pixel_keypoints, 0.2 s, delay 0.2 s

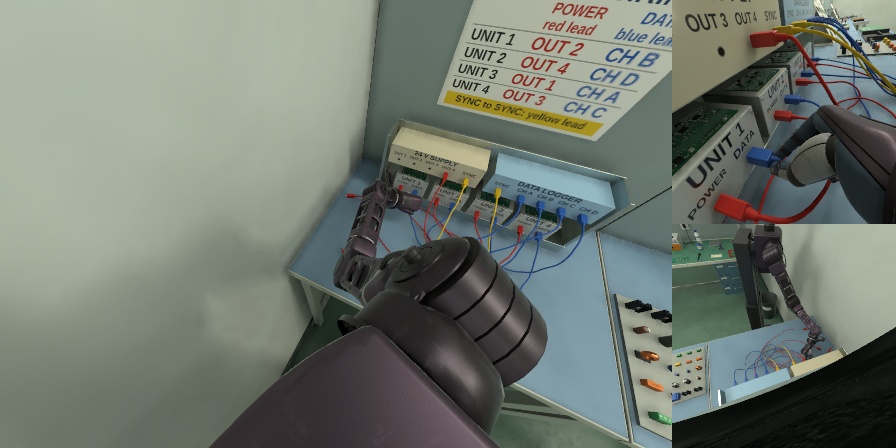R 265 -89 802, 33 -16 93, 89 37 -25, 0, tips 11 33 104, 13 46 106, 5 37 53, -9 35 47, -18 35 43. Base. Head -45 55. Camera 1526, 0 -57 -82

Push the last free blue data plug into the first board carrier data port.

R573466479570460484579464480t501486500i499512499m500498508r500499506l501499506 B500500500 E500500
